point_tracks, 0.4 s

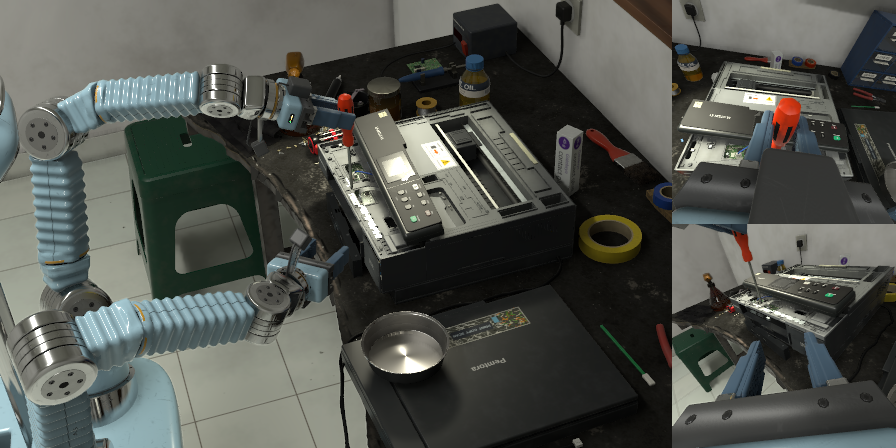R -15 47 1785, 42 -38 83, 91 20 -37, 48. L 14 -188 1882, 92 15 36, 21 59 -78, 27. Camera 1298, -7 -79 -62
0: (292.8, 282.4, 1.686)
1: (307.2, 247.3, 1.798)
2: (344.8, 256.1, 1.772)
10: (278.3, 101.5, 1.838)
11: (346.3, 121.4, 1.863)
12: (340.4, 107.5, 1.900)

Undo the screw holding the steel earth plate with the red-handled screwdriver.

0: (292.8, 282.3, 1.686)
1: (307.3, 247.3, 1.798)
2: (344.8, 256.1, 1.773)
10: (279.1, 86.2, 1.877)
11: (341.9, 116.1, 1.875)
12: (344.4, 109.9, 1.891)
